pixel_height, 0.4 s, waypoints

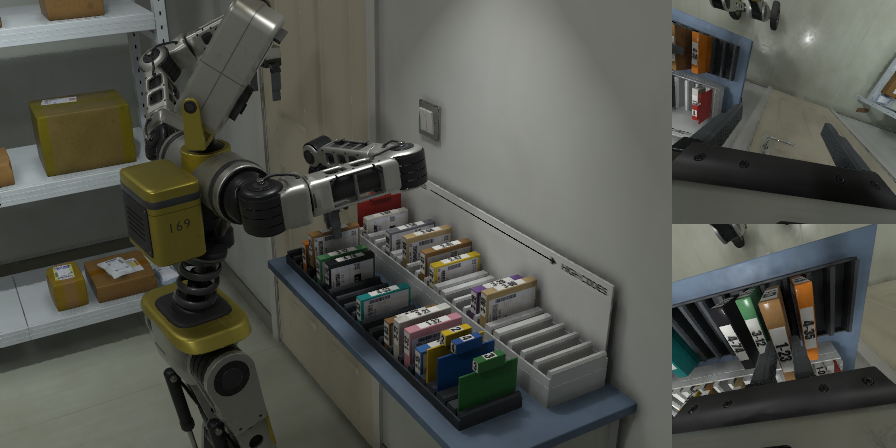R -31 810 1736, 12 99 6, -45 0 89, 20. L -203 545 2041, 0 100 0, -56 0 83, 110. Base. Camera 941, -1 41 91, 100 3 0

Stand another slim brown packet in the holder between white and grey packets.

R333214171500500500480 L264090396 B500500500
